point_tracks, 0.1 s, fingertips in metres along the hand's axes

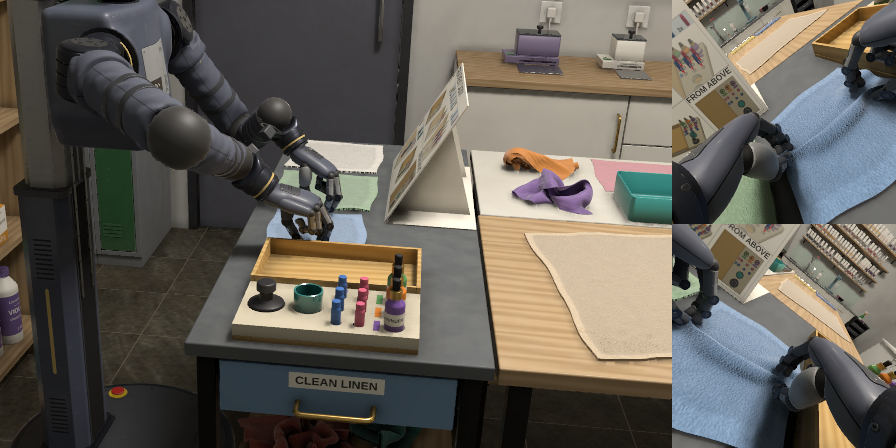R -51 32 1690, 18 88 43, 98 -16 -9, 18, tips 15 31 124, 23 65 126, 6 64 126, -10 41 63, -22 40 57. L -38 -30 1848, -3 97 23, -97 -8 24, 1, tips 17 -43 122, 24 -58 124, 6 -59 125, -10 -43 56, -22 -41 51. Base. Camera 689, 4 -93 -38
0: (296.4, 183.4, 1.638)
1: (299.2, 240.8, 1.692)
2: (318.6, 237.7, 1.689)
3 thumb: (0.015, 0.031, 0.124)
4 index: (0.023, 0.065, 0.126)
5 middle: (0.006, 0.064, 0.126)
6 ring: (-0.010, 0.041, 0.063)
7 little: (-0.022, 0.040, 0.057)
10: (318.2, 152.8, 1.821)
11: (312.3, 208.6, 1.851)
12: (321.7, 209.4, 1.846)
13 thumb: (0.017, -0.043, 0.122)
14 index: (0.024, -0.058, 0.124)
15 middle: (0.006, -0.059, 0.125)
16 ring: (-0.010, -0.043, 0.056)
17 little: (-0.022, -0.041, 0.051)
base: (0.000, 0.000, 0.000)

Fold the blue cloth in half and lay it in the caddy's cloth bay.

0: (299.0, 183.4, 1.638)
1: (296.9, 241.3, 1.693)
2: (323.7, 237.4, 1.689)
3 thumb: (0.014, 0.019, 0.125)
4 index: (0.023, 0.068, 0.125)
5 middle: (0.007, 0.068, 0.125)
6 ring: (-0.010, 0.041, 0.065)
7 little: (-0.022, 0.040, 0.059)
10: (317.9, 154.0, 1.822)
11: (311.9, 209.7, 1.852)
12: (321.0, 210.5, 1.847)
13 thumb: (0.018, -0.056, 0.117)
14 index: (0.022, -0.050, 0.122)
15 middle: (0.005, -0.050, 0.121)
16 ring: (-0.010, -0.042, 0.056)
base: (0.000, 0.000, -0.001)
